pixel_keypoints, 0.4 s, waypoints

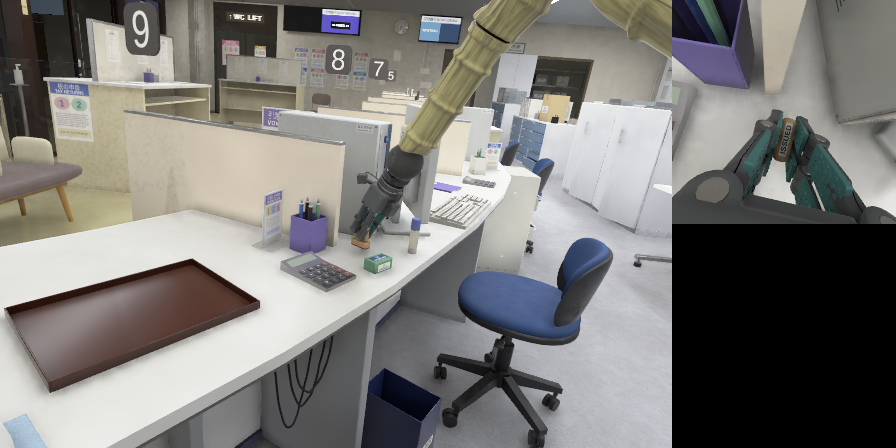R 71 14 1142, -40 69 60, 72 -17 68, 15. Camera 441, 8 -94 -32

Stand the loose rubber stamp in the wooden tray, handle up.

R540433466516487471523484466
